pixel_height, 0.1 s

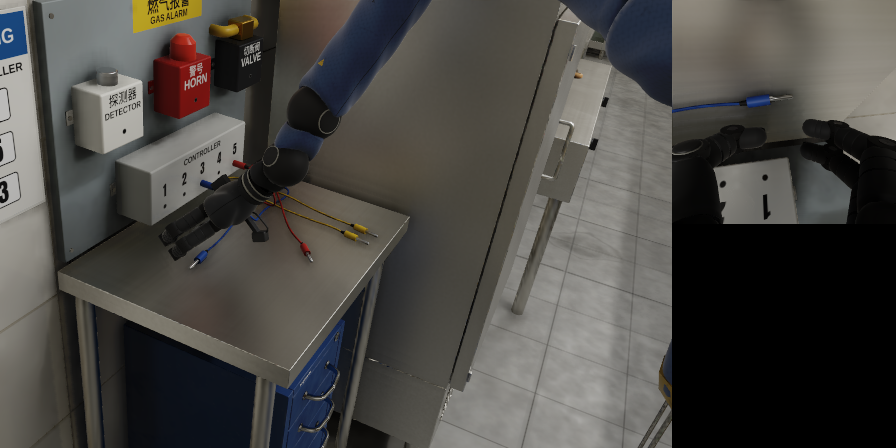R -193 653 1002, -65 75 14, -40 -18 -90, 40, tips 0 -32 159, 15 31 160, -15 31 160. Base. Camera 701, 7 50 86, 99 -13 0

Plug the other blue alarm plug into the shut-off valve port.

R183241048501499499498t500502500i500498500m500498500 B500500500
